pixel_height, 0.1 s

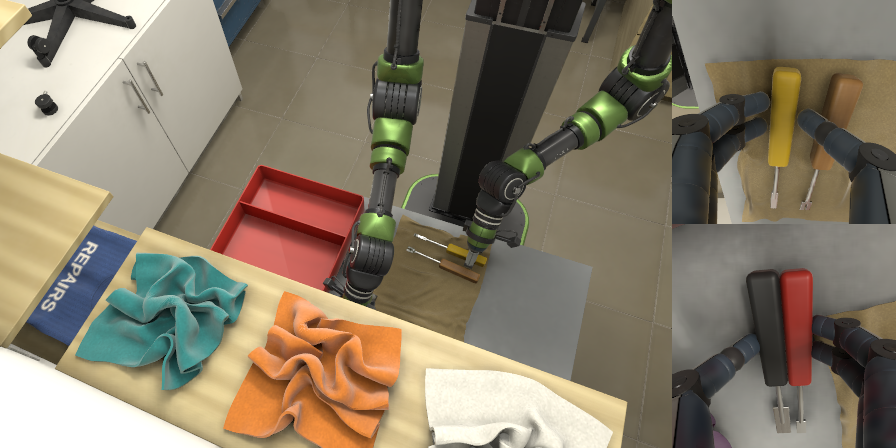R -37 1159 377, -1 100 0, 53 0 85, 38, tips 0 -27 144, 12 28 146, -12 28 146. L 251 1150 532, -1 100 0, -45 0 -89, 23, tips 0 20 145, 12 -20 146, -12 -21 147. Base. Camera 1183, -7 88 48, 100 8 0

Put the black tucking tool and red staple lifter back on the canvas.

R357318024500500500485t500524492i500479494m500479494 L474250049500500500502t500502501i500499500m500500500 B500500500
